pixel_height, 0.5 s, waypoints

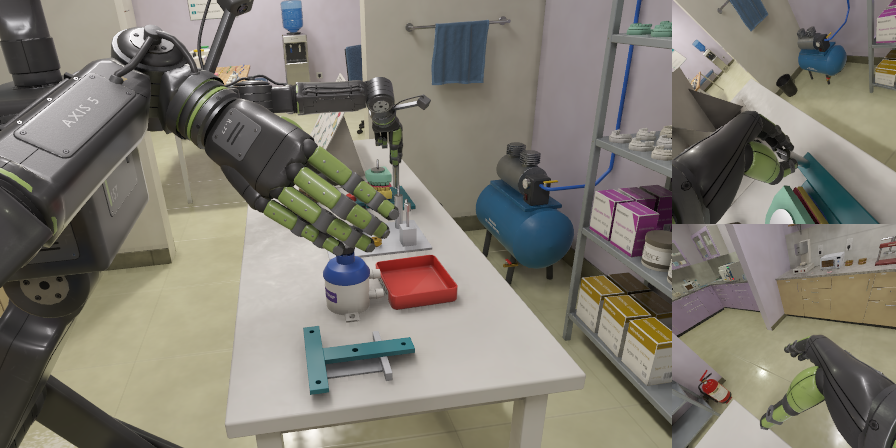R 7 168 444, 70 66 28, 36 0 -93, 96, tips 15 -12 123, 21 106 124, 4 106 125, -13 107 122, -28 104 102. L 135 402 1302, 4 100 2, -22 3 -98, 9, tips 18 -30 125, 23 -56 126, 5 -52 125, -10 -43 61, -21 -41 56. Base. Camera 497, -2 41 91, 100 6 0

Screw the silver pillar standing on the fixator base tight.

R354193328500500500500t500500500i500500500r500500500 L395159094500500500491t495483495i498513496m502503497r500500500l500500500 B500500500
